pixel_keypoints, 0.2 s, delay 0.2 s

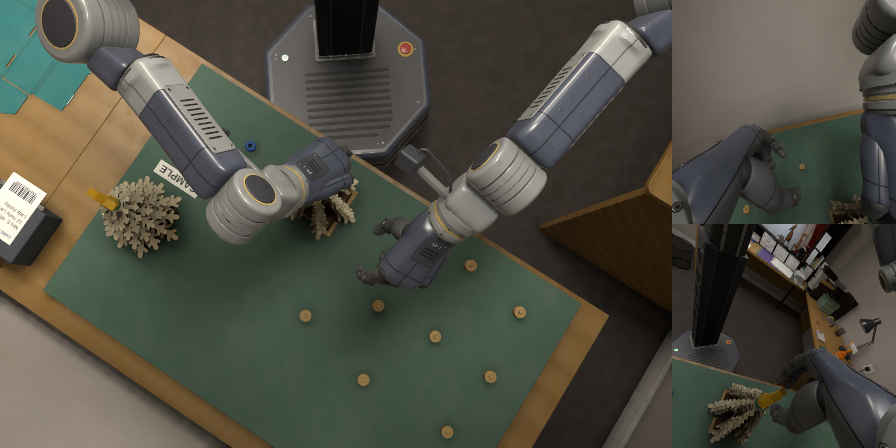R -28 -77 908, 0 13 99, 77 -63 8, 28, tips 15 25 124, 24 69 125, 6 69 125, -10 40 66, -21 39 60. L 51 38 849, -41 -2 91, 40 -90 15, 30, tips 15 -16 125, 15 -78 126, 6 -44 74, -10 -40 66, -21 -39 60. Base. Camera 1173, 0 -12 -99

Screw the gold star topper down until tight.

R479393499476446498488397501t500500500i500500500r499500500l500500500 L581548499542516499529561500t500500500i500500500m500500500r500500500l501500500 B500500500
